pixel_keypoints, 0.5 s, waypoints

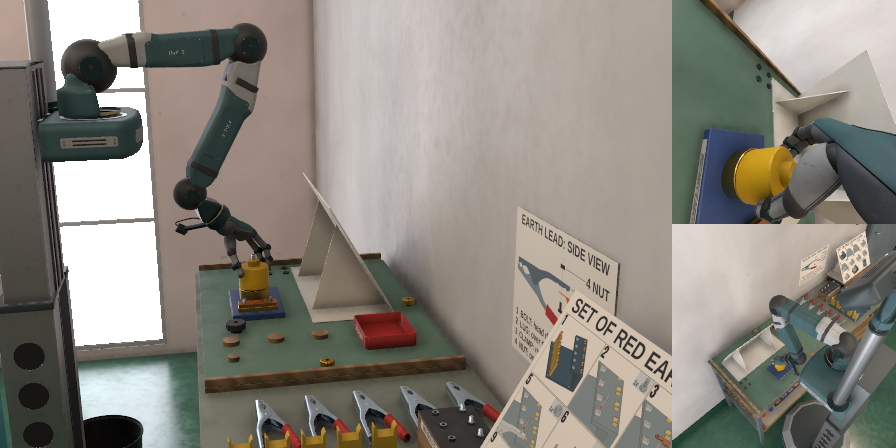R -198 104 1932, 36 93 -4, 62 -21 76, 66, tips 15 5 124, 24 86 125, 6 86 126. Base. Camera 685, -1 -97 -25

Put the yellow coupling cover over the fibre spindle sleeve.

R388503503408570501424558499t500506500i499495500m500495499 B500500500
